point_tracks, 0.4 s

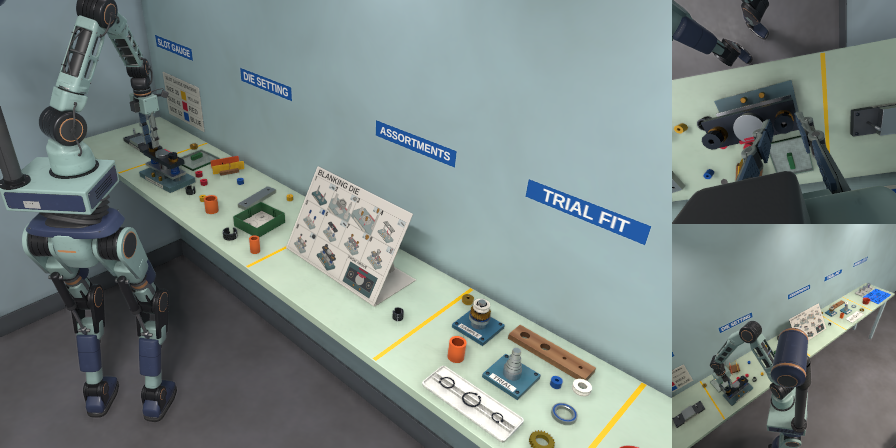R -707 -321 2273, 0 84 54, -75 -35 56, 41. Base. Camera 1089, 0 -85 -53
0: (144.7, 109.3, 2.209)
1: (154.8, 141.2, 2.256)
2: (145.6, 136.9, 2.290)
base: (0.000, 0.000, 0.000)

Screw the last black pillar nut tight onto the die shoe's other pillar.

0: (145.0, 109.7, 2.208)
1: (157.4, 140.4, 2.265)
2: (143.5, 138.3, 2.281)
